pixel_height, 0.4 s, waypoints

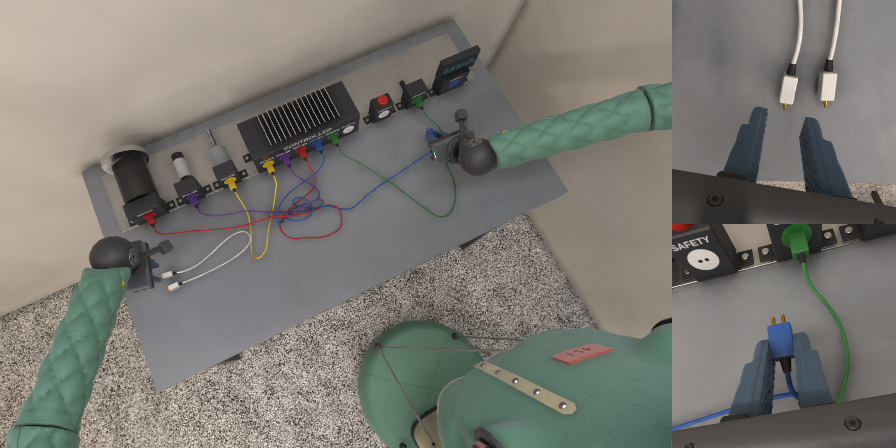R 278 1065 553, -30 72 63, 90 0 43, 17. L -454 1078 174, 0 100 0, 24 0 -97, 28. Base. Camera 1141, 1 96 27, 100 -1 0

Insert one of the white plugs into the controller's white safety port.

R448123071500500500483 L161275022500493500500 B500500500
